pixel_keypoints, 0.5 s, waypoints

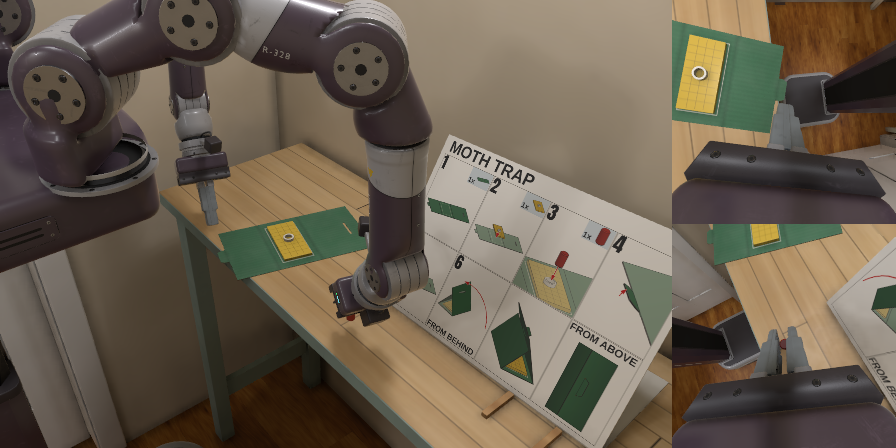R 22 127 956, -24 32 92, 93 -20 31, 13. L -238 -10 1166, 18 98 6, -93 19 -32, 0. Base. Camera 695, -1 -83 -55

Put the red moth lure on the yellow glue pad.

R477486657456521642472516639 L364399501 B500500500
